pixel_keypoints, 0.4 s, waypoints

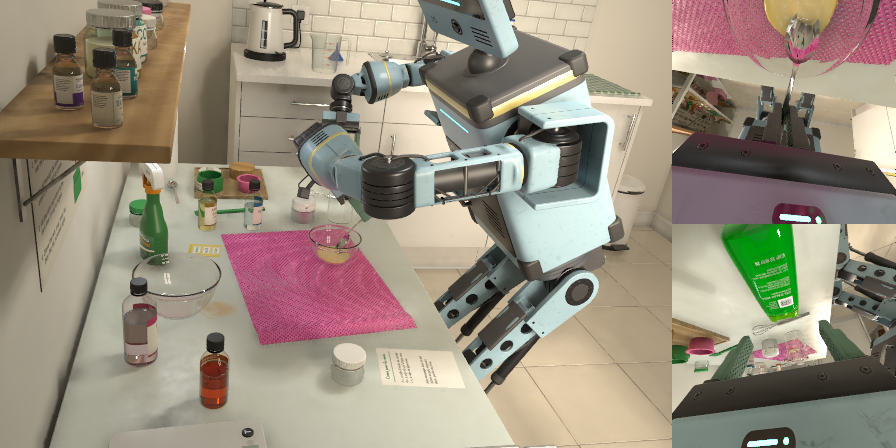R 7 -213 1886, -6 97 -25, 99 8 7, 92. L 66 -23 1464, 55 73 41, -9 -44 90, 9. Base. Camera 714, 10 -90 -43

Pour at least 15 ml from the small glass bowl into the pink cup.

R504336499483390500520394500 L496429488524485486525491491 B500500500
